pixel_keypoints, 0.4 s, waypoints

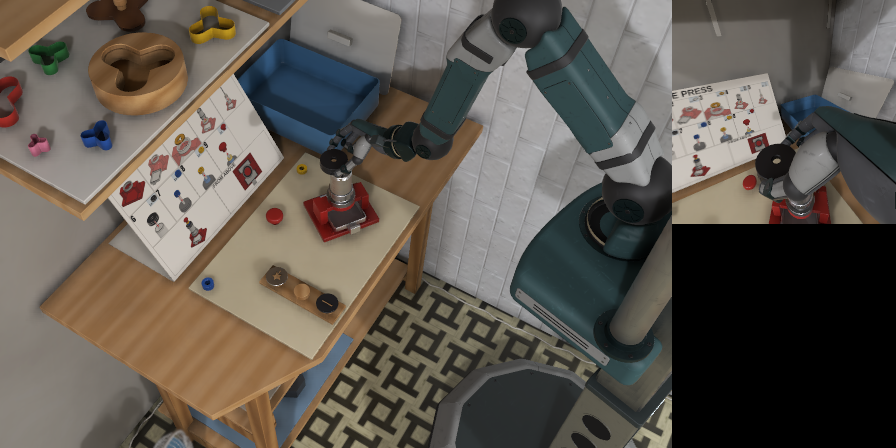R 0 -133 1569, -68 56 47, -24 -78 58, 34, tips 15 12 124, 15 78 125, 7 45 63. Base. Camera 1426, -1 -59 -81

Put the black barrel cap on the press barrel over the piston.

R547328512507390516504369511t501515498i501487498m500499501 B500500500
